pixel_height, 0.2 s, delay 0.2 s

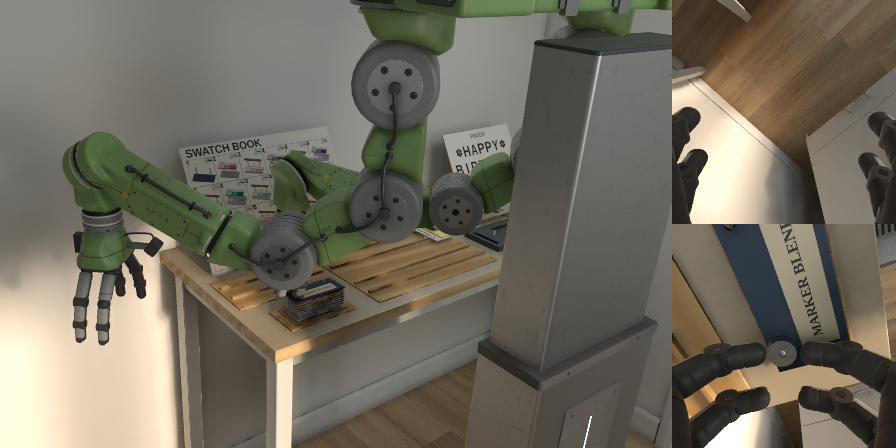R -78 662 1202, -7 100 -2, 32 0 -95, 22, tips 18 -19 130, 18 19 130, -18 18 130, -18 -18 130. L -338 567 946, 0 100 0, -13 0 -99, 126, tips 18 72 147, 18 -72 147, -18 -71 147, -18 71 147. Base. Camera 711, 2 39 92, 100 -4 0

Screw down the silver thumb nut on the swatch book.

R283291049500500500491t500505500i500496500m500497500r500505500 L112310144t500500500i500500500m500500500r500500500 B500500500
